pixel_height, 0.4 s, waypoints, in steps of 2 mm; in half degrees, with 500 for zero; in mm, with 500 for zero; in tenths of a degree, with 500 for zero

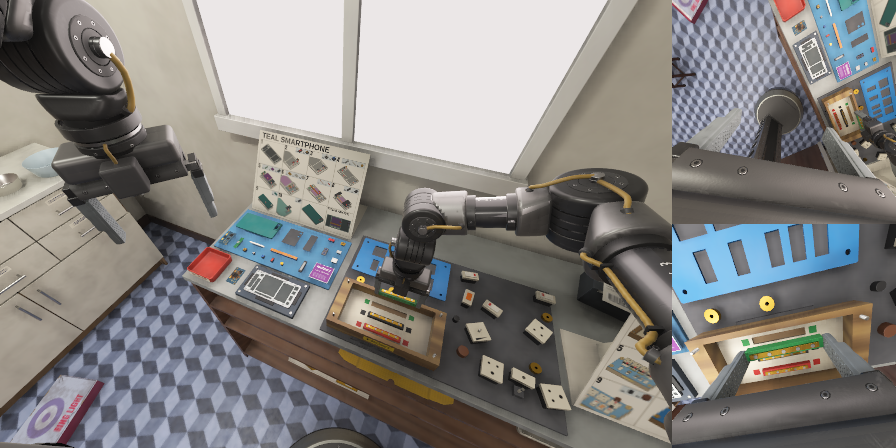R 163 638 348, 1 100 0, 93 -1 -37, 99. L -239 270 265, 0 100 0, 91 0 43, 110. Base. Camera 1536, 0 72 69, 100 0 0

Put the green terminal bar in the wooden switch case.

R389305425500502501492 L165219633 B500500500
